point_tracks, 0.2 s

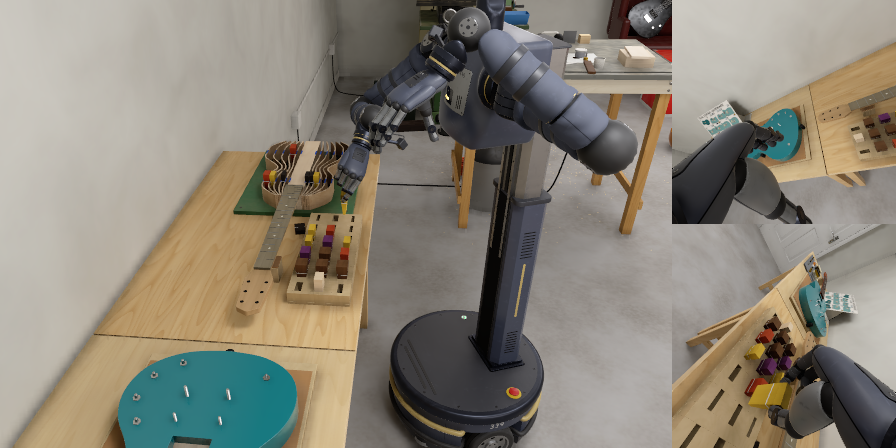R 27 -81 1538, -39 76 52, -12 52 -85, 15, tips 15 26 124, 15 68 125, 7 44 65, -9 41 57, -21 40 52. L 129 -160 1055, 3 85 52, 97 -14 18, 96, tips 15 12 123, 21 -106 124, 4 -106 125, -13 -107 122, -28 -104 102. Base. Camera 877, -3 -85 -52
0: (362.9, 157.9, 1.475)
1: (345.3, 190.6, 1.552)
2: (344.0, 196.6, 1.523)
3: (0.015, 0.026, 0.124)
4: (0.015, 0.068, 0.125)
5: (0.007, 0.044, 0.065)
6: (-0.009, 0.041, 0.057)
7: (-0.021, 0.040, 0.052)
10: (405.6, 75.7, 0.993)
11: (432.4, 135.0, 1.065)
12: (374.0, 142.2, 1.045)
13: (0.015, 0.012, 0.123)
14: (0.021, -0.106, 0.124)
15: (0.004, -0.106, 0.125)
16: (-0.013, -0.107, 0.122)
17: (-0.028, -0.104, 0.102)
base: (0.000, 0.000, 0.000)

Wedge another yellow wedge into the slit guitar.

0: (357.1, 148.1, 1.519)
1: (340.0, 181.6, 1.590)
2: (339.2, 184.9, 1.572)
3: (0.017, 0.041, 0.120)
4: (0.017, 0.052, 0.121)
5: (0.007, 0.045, 0.063)
6: (-0.010, 0.042, 0.056)
7: (-0.021, 0.041, 0.051)
10: (405.6, 74.8, 0.994)
11: (432.3, 134.2, 1.067)
12: (374.0, 141.3, 1.046)
